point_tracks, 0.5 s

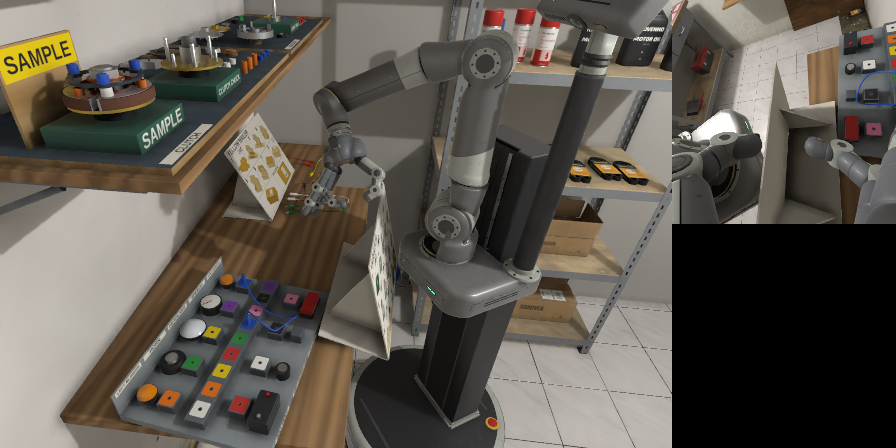R 48 -51 1031, 21 96 -16, -92 25 31, 46, tips 0 -36 158, 30 125 157, 0 33 160, -30 125 157. Base. Camera 1714, 2 -83 -56
0: (344.2, 157.6, 1.051)
1: (366.8, 199.1, 1.021)
2: (342.1, 206.1, 1.042)
3: (0.000, -0.036, 0.158)
4: (0.030, 0.125, 0.157)
5: (0.000, 0.033, 0.160)
6: (-0.030, 0.125, 0.157)
base: (0.000, 0.000, 0.000)

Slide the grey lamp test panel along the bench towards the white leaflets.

0: (358.1, 163.0, 1.082)
1: (383.8, 201.5, 1.051)
2: (361.0, 210.3, 1.077)
4: (0.030, 0.126, 0.156)
